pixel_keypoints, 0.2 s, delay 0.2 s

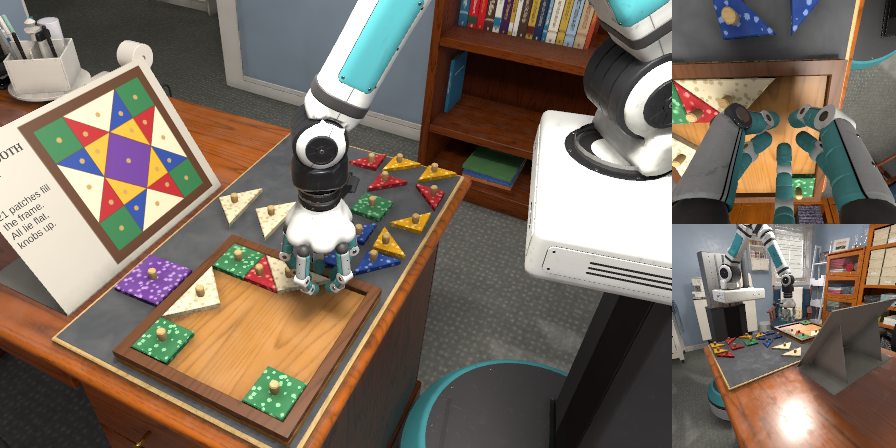R -24 82 871, -1 78 63, 12 62 -77, 28, tips 0 -22 146, 21 -7 146, 13 18 147, -13 18 146, -21 -7 146. Base. Camera 704, 1 -78 -63

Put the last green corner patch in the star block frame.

R505433585502505578506535578t500500500i500500500m500500500r500500500l500500500 B500500500
